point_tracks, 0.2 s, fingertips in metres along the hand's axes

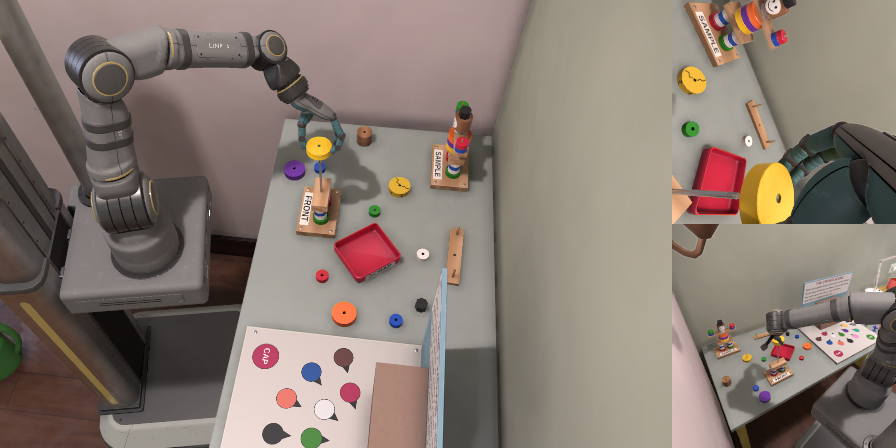R -34 -160 1276, -5 86 51, 99 10 -7, 47, tips 13 10 104, 18 69 106, 3 69 105. Base. Camera 1961, -1 -56 -83
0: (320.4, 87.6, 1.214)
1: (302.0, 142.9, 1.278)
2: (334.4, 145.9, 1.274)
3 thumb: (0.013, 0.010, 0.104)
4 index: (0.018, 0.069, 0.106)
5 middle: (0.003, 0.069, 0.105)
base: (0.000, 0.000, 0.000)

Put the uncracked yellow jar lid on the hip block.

0: (319.8, 93.0, 1.222)
1: (305.6, 147.7, 1.288)
2: (330.6, 149.9, 1.284)
3 thumb: (0.013, 0.017, 0.104)
4 index: (0.018, 0.065, 0.105)
5 middle: (0.003, 0.067, 0.105)
